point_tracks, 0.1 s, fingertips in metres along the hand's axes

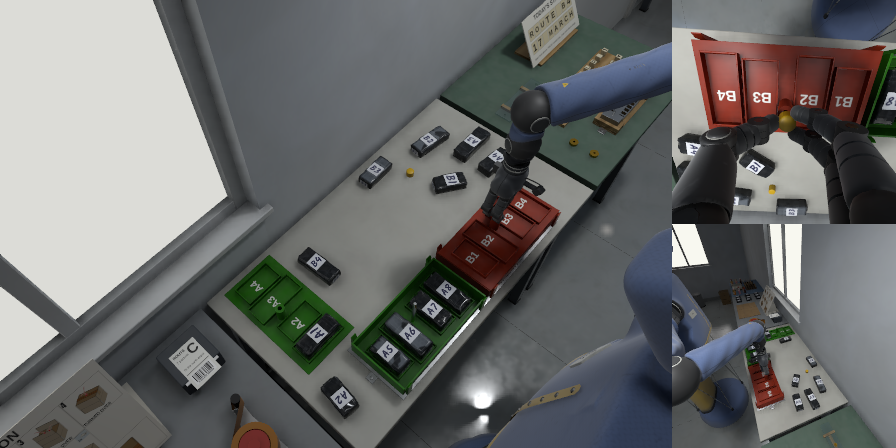R 434 -43 1486, 5 53 85, -69 63 -35, 11, tips 0 -16 176, 15 18 177, -15 16 177. Base. Camera 1402, -6 -53 -84
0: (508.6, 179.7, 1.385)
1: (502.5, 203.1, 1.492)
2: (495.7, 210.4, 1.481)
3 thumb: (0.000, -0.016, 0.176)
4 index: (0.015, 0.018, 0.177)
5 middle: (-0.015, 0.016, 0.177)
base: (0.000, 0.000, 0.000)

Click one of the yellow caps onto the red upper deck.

0: (508.5, 180.2, 1.387)
1: (501.5, 204.6, 1.492)
2: (497.1, 209.3, 1.485)
3 thumb: (0.000, -0.004, 0.171)
4 index: (0.015, 0.007, 0.173)
5 middle: (-0.015, 0.006, 0.173)
